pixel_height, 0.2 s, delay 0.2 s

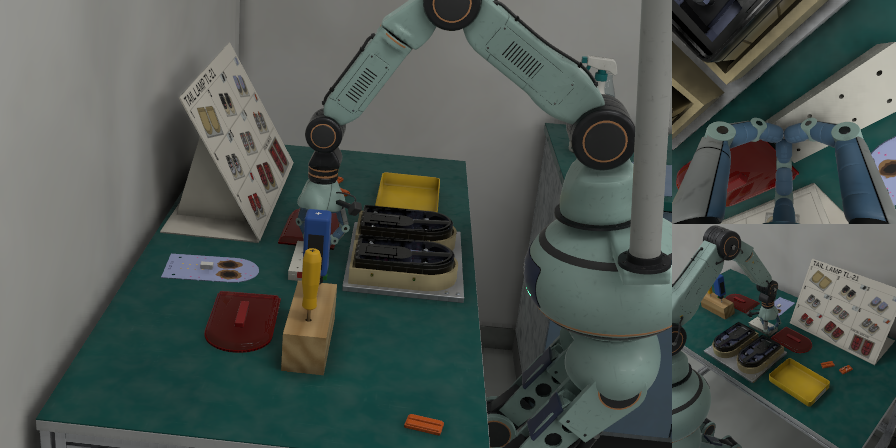R 19 852 1805, 0 100 0, -95 0 -30, 3, tips 0 -10 132, 8 5 132, -8 5 132. Base. Camera 871, 3 40 91, 100 -6 0

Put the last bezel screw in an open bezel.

R318244024500500500497t500502499i498499499m502499499 B500500500
